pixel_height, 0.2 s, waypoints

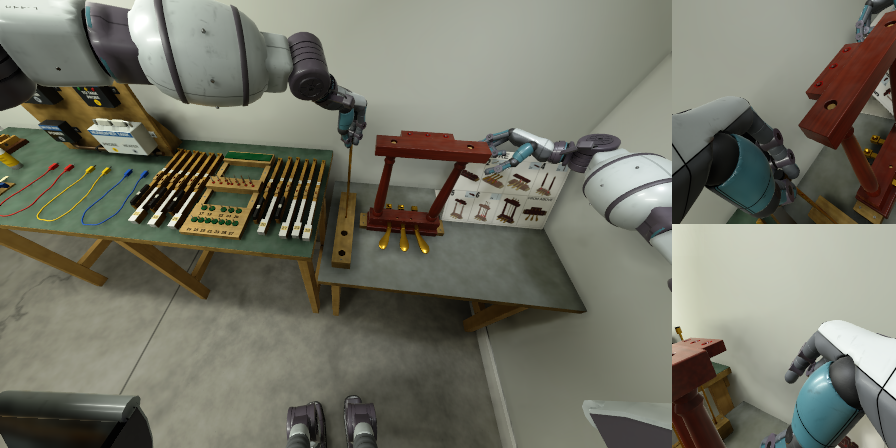R 495 473 619, -79 61 -2, -24 -27 93, 47, tips 22 12 153, 21 104 154, 9 54 93. L 43 381 587, 6 100 5, -60 8 -80, 0, tips 22 -46 153, 34 -66 154, 9 -68 154. Base. Camera 789, 0 81 59, 100 0 0

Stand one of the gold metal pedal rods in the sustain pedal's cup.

R479155317501498500501t500500500i500501500m500500500 L345138409500498500499t501490497i499505498m500504498 B500500491
